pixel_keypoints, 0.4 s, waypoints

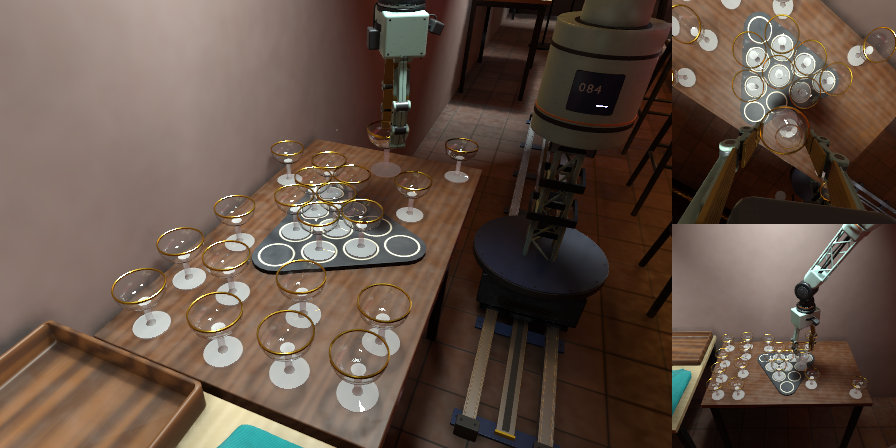R 124 -208 997, 1 81 58, -9 -58 81, 85. Base. Camera 647, 0 -82 -57

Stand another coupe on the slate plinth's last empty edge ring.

R553285478554384481545356475 B501500500
